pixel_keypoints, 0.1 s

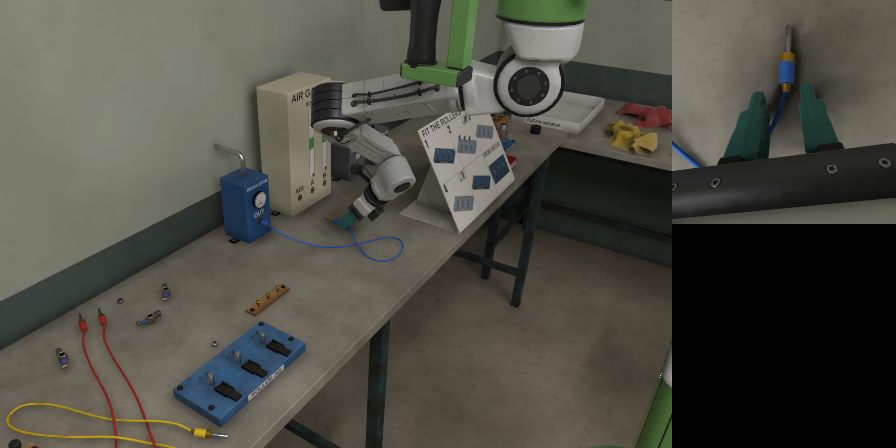R 29 -7 1582, -55 50 67, 51 -43 75, 30. Base. Camera 798, 0 -87 -49

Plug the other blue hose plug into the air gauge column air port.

R535458504505501501513488502 B500500500
